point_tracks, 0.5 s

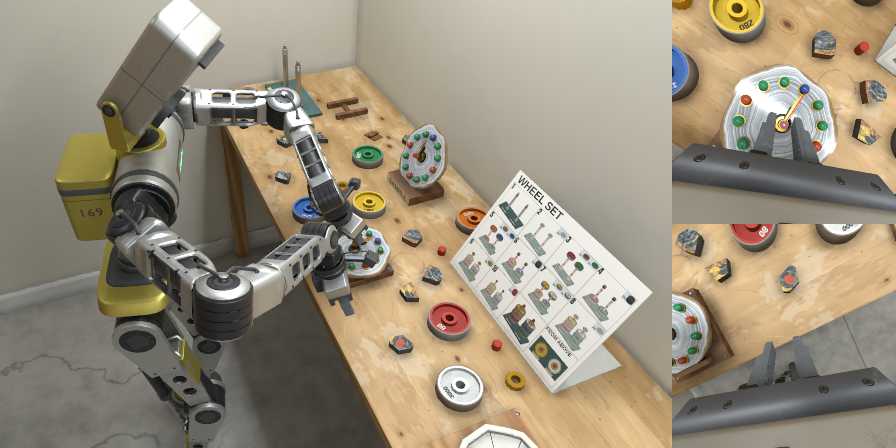R 24 170 1241, 27 68 68, 15 66 -73, 26. L 47 33 1471, 31 45 84, 70 49 -52, 22. Base. Camera 1088, 2 -75 -66
0: (330.6, 267.2, 1.160)
1: (344.4, 294.7, 1.258)
2: (348.0, 311.1, 1.224)
10: (339.1, 214.3, 1.371)
11: (359.6, 240.4, 1.460)
12: (347.6, 232.1, 1.482)
base: (0.000, 0.000, 0.000)

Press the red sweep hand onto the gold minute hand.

0: (330.6, 267.3, 1.160)
1: (344.4, 294.8, 1.257)
2: (348.0, 311.2, 1.224)
10: (336.0, 198.5, 1.363)
11: (362.2, 230.7, 1.440)
12: (340.4, 214.6, 1.483)
